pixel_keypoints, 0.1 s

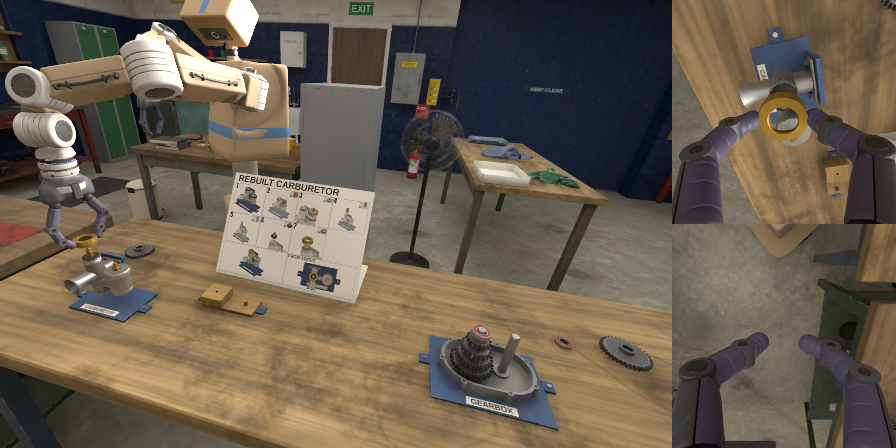R -746 -379 1252, -5 90 44, -27 41 -87, 26, tips 0 -22 146, 0 21 147. L -569 30 691, -5 89 44, 41 -39 83, 37, tips 0 27 146, 0 -27 146. Base. Camera 544, 5 -90 -44

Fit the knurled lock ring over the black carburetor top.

R312314500322360496315363504t500501500i500500500 L233450508261518498241530516t500483495i500525492 B500500500
